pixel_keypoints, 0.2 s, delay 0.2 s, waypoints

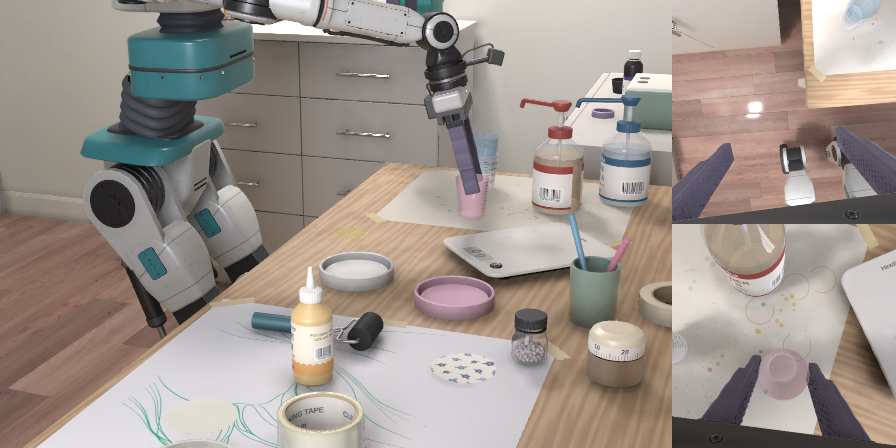R 232 -73 1717, 27 93 26, -21 32 -92, 58. L 134 -410 2038, 2 95 32, -31 31 -90, 128. Camera 1297, -2 -95 -32

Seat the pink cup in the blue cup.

R619308501638402499634418502
